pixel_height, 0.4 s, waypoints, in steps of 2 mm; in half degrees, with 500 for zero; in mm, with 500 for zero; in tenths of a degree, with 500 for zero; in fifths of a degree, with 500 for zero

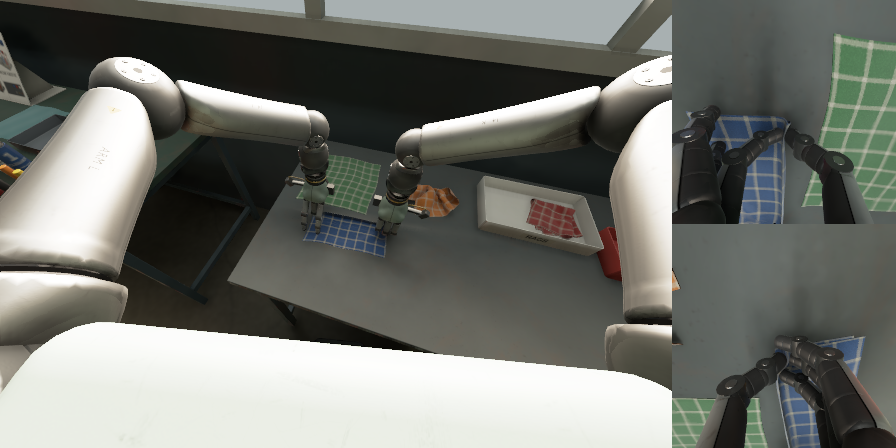R 159 602 388, -1 100 0, -30 0 -95, 0, tips 0 -6 144, 23 -1 144, 0 11 148, -23 0 145. L -57 601 457, 0 100 0, 30 0 95, 0, tips 0 9 145, 23 -78 145, 0 -7 147, -23 -77 145. Base. Head 5 56. Camera 1444, 0 83 55, 100 0 0

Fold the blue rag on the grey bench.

R385227421500500500500t500507497i500500500m500491497r500499500 L318209422500500500500t500490495i500500500m500515493r500500500 B500500500
